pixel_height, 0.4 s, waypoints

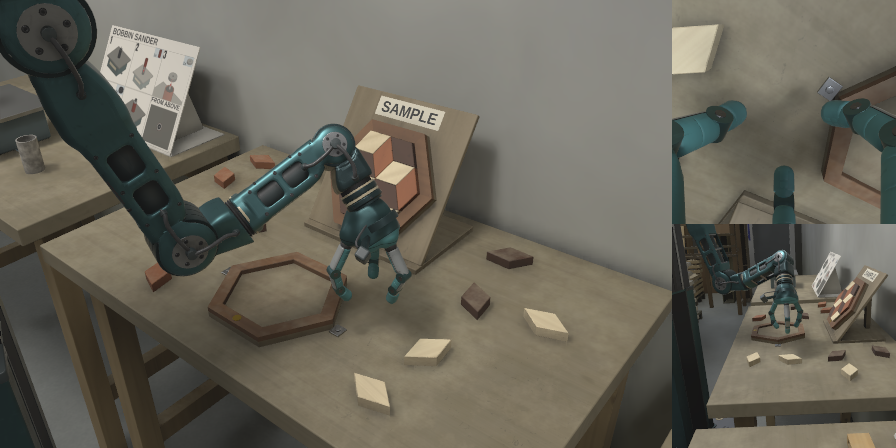R 32 652 892, 0 100 0, -78 0 63, 67, tips 0 -42 153, 36 21 153, -36 21 152. Base. Camera 747, -2 51 86, 100 4 0

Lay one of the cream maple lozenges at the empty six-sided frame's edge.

R416319065500446499501t500500500i500500500m500500500
